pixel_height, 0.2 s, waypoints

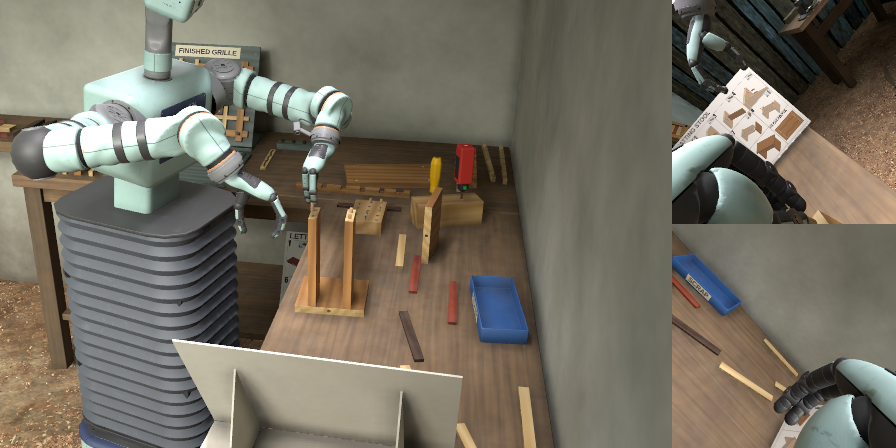R -125 571 1240, 0 100 0, 99 0 -15, 45, tips 13 10 104, 18 68 106, 4 68 105. L -40 619 1510, -2 100 -7, 24 7 97, 0, tips 13 -33 104, 17 -44 105, 3 -46 106. Base. Camera 893, 1 41 91, 100 -2 0

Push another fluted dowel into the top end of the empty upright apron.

R259228322500500500499i500500500m500500500 L311199267499500500500t500495498i500502499m500504499 B500500500
